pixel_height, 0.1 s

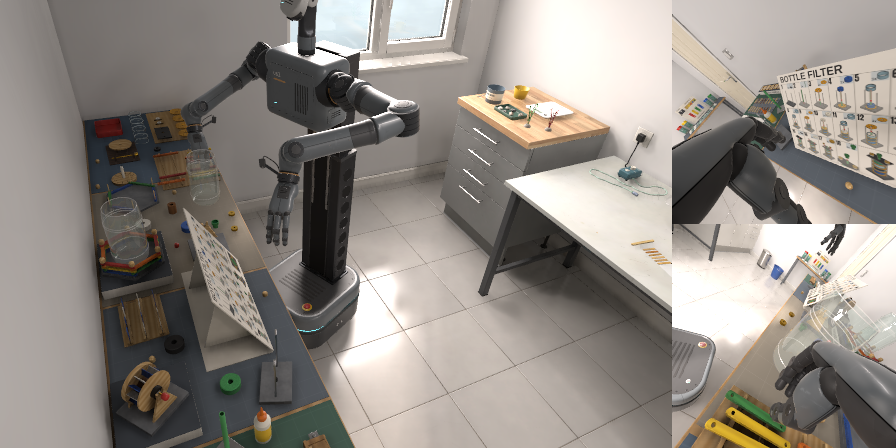R -500 1059 1765, -1 100 0, 36 0 -93, 17, tips 17 30 124, 25 63 125, 6 64 125, -13 40 66. L -121 871 1113, 1 100 0, 16 0 99, 96, tips 17 13 122, 29 -106 123, 6 -107 125, -18 -107 121. Base. Camera 1143, 3 61 80, 100 -6 0

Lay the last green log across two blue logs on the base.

R206168059501495499499t500499500i500501500m500500500r500500500 L277227272 B500500500
